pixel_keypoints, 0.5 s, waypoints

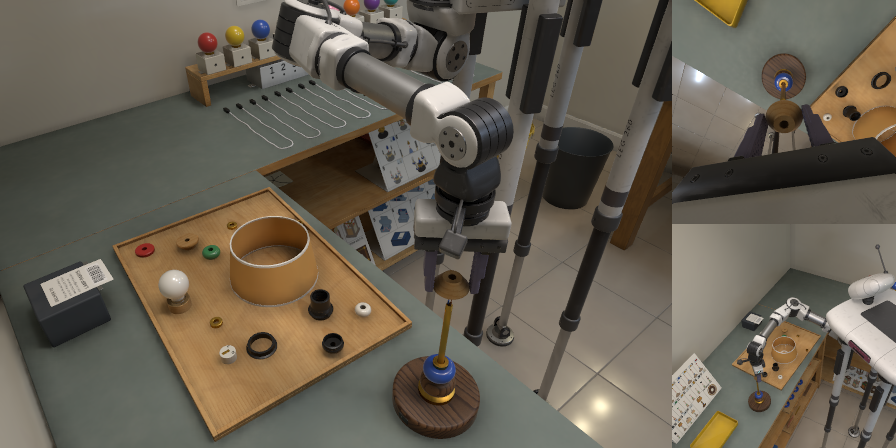R 157 78 708, 3 79 61, -100 -3 9, 49. Base. Camera 762, -3 -79 -61

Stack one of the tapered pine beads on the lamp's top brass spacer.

R616520593632637546587634545 B500500500
